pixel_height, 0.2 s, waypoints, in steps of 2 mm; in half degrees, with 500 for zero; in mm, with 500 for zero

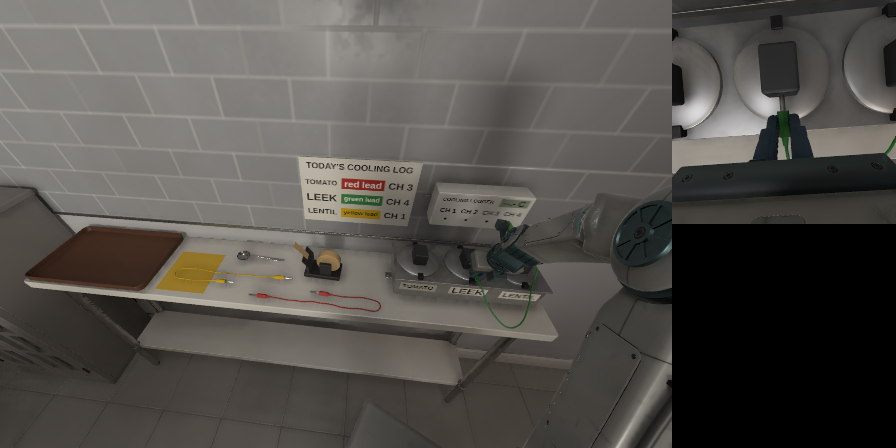R 406 583 454, 4 92 40, 99 1 -11, 12. Camera 1538, 0 66 75, 100 0 0

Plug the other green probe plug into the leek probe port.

R474266477500501500488
